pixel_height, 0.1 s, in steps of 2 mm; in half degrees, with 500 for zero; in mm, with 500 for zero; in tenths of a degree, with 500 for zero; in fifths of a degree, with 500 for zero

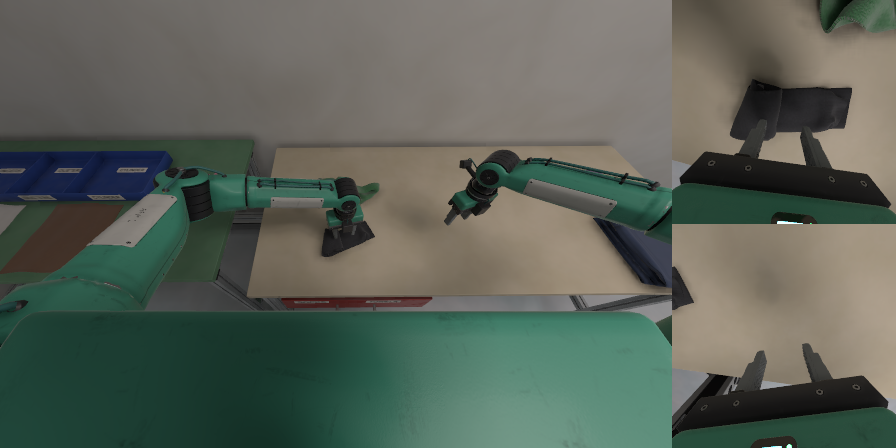R 381 587 396, -1 100 0, 94 1 35, 54. L 27 681 397, 1 100 0, 98 -1 22, 50. Base. Head 0 57. Camera 1547, 0 84 54, 100 0 0

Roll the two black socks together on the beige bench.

R456217480 L340232436501503492500 B500500500 E500500
